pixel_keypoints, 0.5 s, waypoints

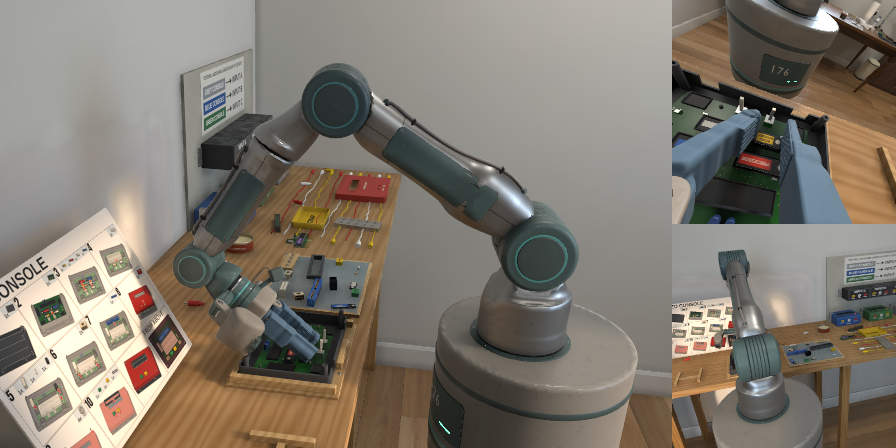R -50 226 1193, 77 64 6, -14 26 -95, 30. Base. Camera 660, 4 -94 -35

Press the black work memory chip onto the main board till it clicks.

R419625500475676506468701494
